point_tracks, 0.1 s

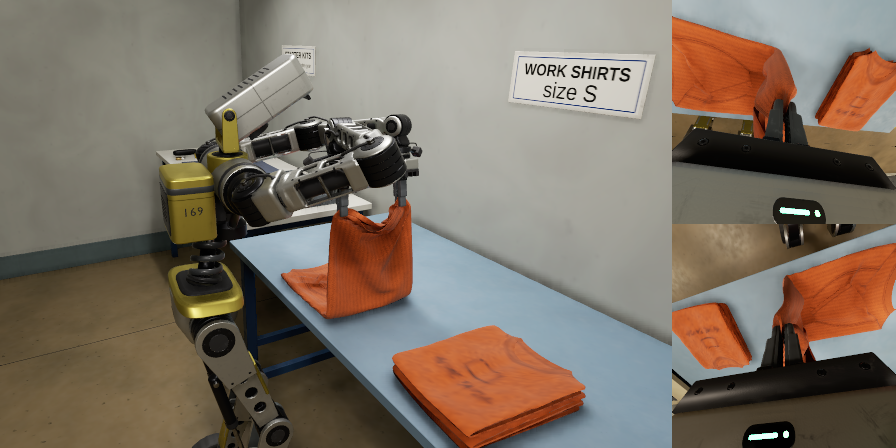R 17 -33 1274, 2 96 26, -46 -23 86, 5. L 180 -62 1365, 7 98 20, 52 14 -84, 5. Base. Camera 724, 2 -94 -34
0: (340.4, 164.4, 1.242)
1: (343.6, 211.3, 1.264)
2: (339.1, 209.4, 1.285)
10: (397.8, 157.7, 1.341)
11: (402.3, 201.3, 1.355)
12: (396.7, 200.5, 1.376)
base: (0.000, 0.000, 0.000)

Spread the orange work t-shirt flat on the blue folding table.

0: (337.8, 163.5, 1.257)
1: (340.7, 209.8, 1.278)
2: (336.6, 208.2, 1.297)
10: (394.2, 156.9, 1.355)
11: (399.3, 200.2, 1.367)
12: (393.5, 199.3, 1.390)
